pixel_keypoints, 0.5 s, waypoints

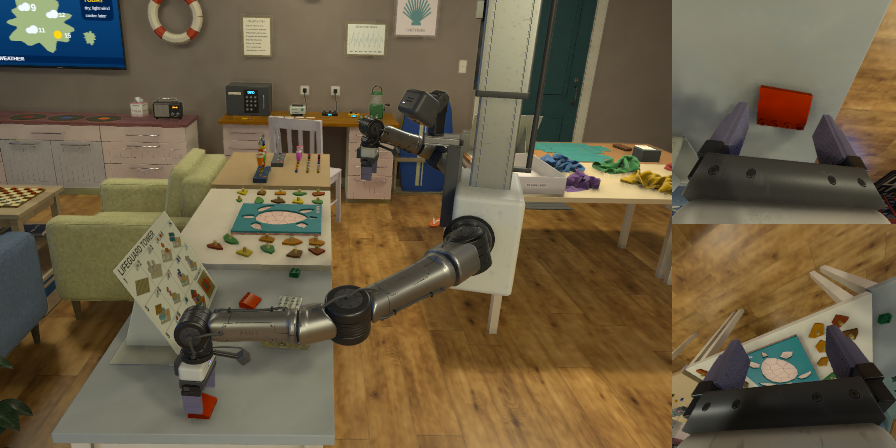R 124 -192 2023, -3 93 36, -25 34 -91, 94. L -303 381 1200, -2 93 36, -8 36 -93, 80. Base. Camera 832, 2 -93 -36

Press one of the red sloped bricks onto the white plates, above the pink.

R533376500 L363698510359786513372746505 B500500500
